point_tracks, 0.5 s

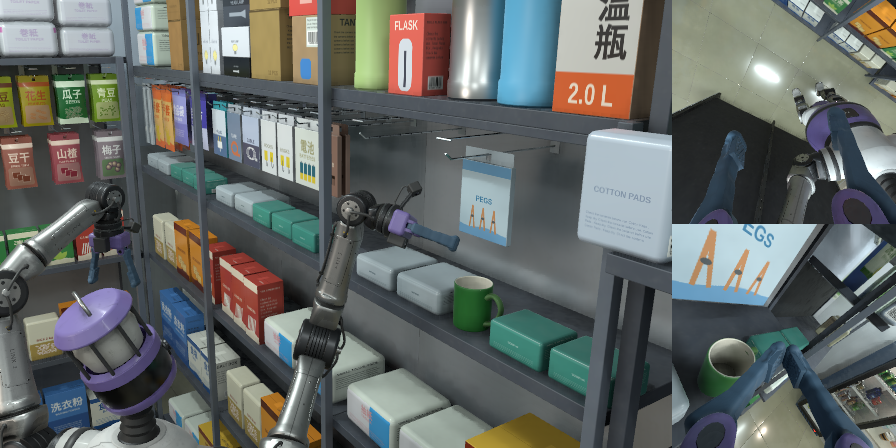R 228 37 1269, 88 34 -33, -30 -12 -95, 0. L -546 138 1581, 0 96 27, 98 6 -21, 100. Camera 2073, 0 -96 -27
0: (395.1, 221.3, 1.308)
1: (451.3, 242.2, 1.278)
2: (450.0, 241.2, 1.259)
10: (108.1, 232.2, 1.548)
11: (135.2, 280.9, 1.568)
12: (91.2, 277.2, 1.593)

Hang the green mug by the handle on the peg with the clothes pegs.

0: (397.6, 223.7, 1.310)
1: (450.8, 252.0, 1.324)
2: (448.7, 254.0, 1.249)
10: (108.0, 232.2, 1.548)
11: (135.1, 280.8, 1.568)
12: (91.1, 277.2, 1.594)
